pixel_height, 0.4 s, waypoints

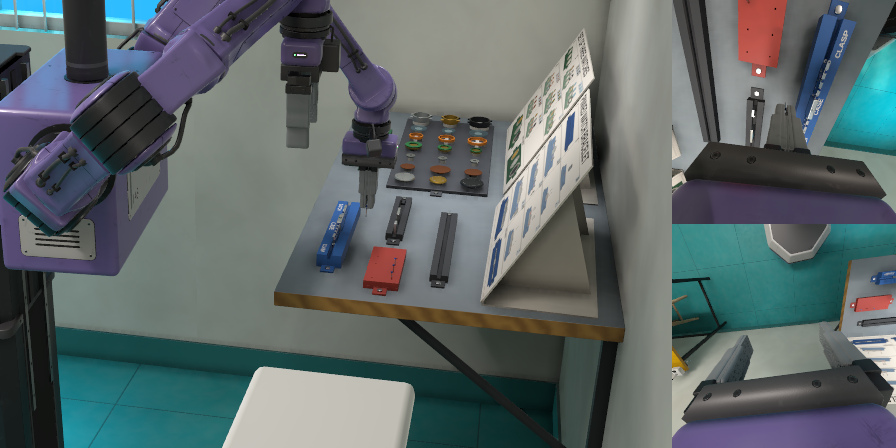R -28 476 1397, 0 100 0, 8 0 100, 94. L 85 783 1888, 0 100 0, -99 0 15, 2. Base. Camera 868, 1 40 91, 100 -3 0

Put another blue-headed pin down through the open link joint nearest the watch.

R301124391500500500500 L346188080500500500498 B500500500
